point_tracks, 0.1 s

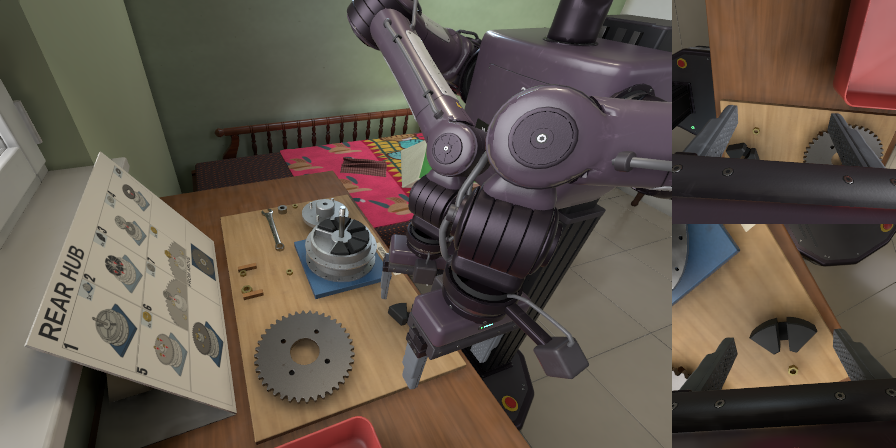R 143 130 622, -2 79 62, 99 11 -11, 96. L 135 168 413, -2 79 61, -94 20 -29, 89. Base. Camera 552, 2 -79 -61
0: (425.2, 245.0, 0.548)
1: (381.3, 289.8, 0.628)
2: (445.1, 298.3, 0.616)
10: (473.2, 297.0, 0.339)
11: (406.7, 376.4, 0.397)
12: (482.7, 348.1, 0.428)
base: (0.000, 0.000, 0.000)

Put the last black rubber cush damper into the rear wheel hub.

0: (424.4, 244.6, 0.549)
1: (380.6, 289.3, 0.629)
2: (444.3, 297.8, 0.617)
10: (472.4, 295.6, 0.340)
11: (406.2, 375.0, 0.398)
12: (482.1, 346.9, 0.430)
